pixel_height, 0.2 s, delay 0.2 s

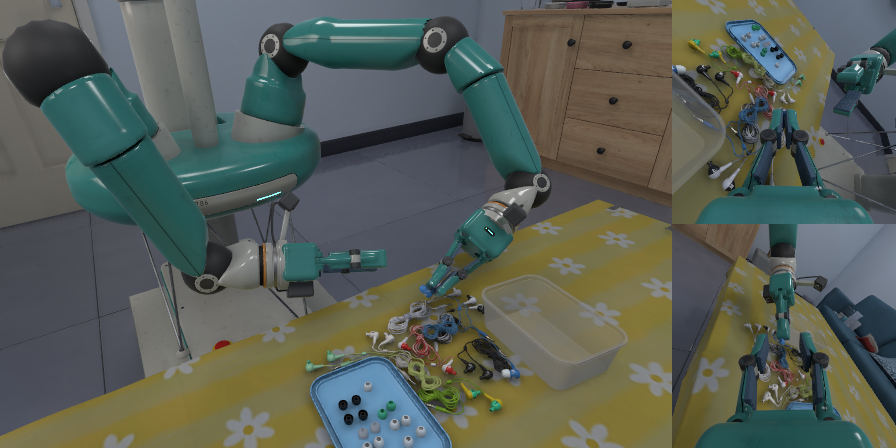R 35 342 530, 97 13 19, 23 -62 -75, 40. L 137 387 527, -73 42 -55, -68 -55 48, 3. Camera 453, -2 46 89, 100 5 0

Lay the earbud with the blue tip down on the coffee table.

R341261120500499499520 L438292051485503470497
